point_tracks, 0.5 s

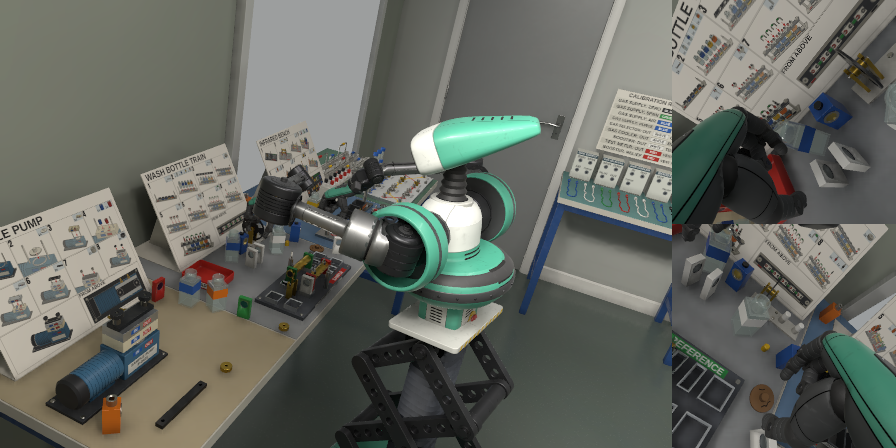R -18 -13 1801, -16 89 43, -92 -29 25, 25, tips 15 19 124, 15 74 125, 6 43 74, -10 40 66, -21 40 59. L -237 19 1674, -27 94 20, 88 32 -35, 28, tips 15 -17 124, 15 -76 125, 6 -43 74, -10 -40 66, -22 -39 60. Base. Camera 882, 17 -89 -42
0: (335.6, 184.7, 1.750)
1: (336.0, 220.9, 1.795)
2: (323.1, 216.8, 1.807)
3: (0.015, 0.019, 0.124)
4: (0.015, 0.074, 0.125)
5: (0.006, 0.043, 0.074)
6: (-0.010, 0.040, 0.066)
7: (-0.021, 0.040, 0.059)
10: (265.7, 191.3, 1.649)
11: (262.7, 232.0, 1.665)
12: (249.4, 226.8, 1.682)
13: (0.015, -0.017, 0.124)
14: (0.015, -0.076, 0.125)
15: (0.006, -0.043, 0.074)
16: (-0.010, -0.040, 0.066)
17: (-0.022, -0.039, 0.060)
base: (0.000, 0.000, 0.000)

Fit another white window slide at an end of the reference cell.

0: (336.5, 183.6, 1.766)
1: (336.9, 219.5, 1.812)
2: (324.0, 215.5, 1.823)
7: (-0.022, 0.040, 0.059)
10: (265.0, 195.9, 1.657)
11: (261.8, 236.5, 1.671)
12: (248.6, 231.3, 1.688)
14: (0.015, -0.077, 0.125)
15: (0.006, -0.043, 0.075)
17: (-0.021, -0.038, 0.059)
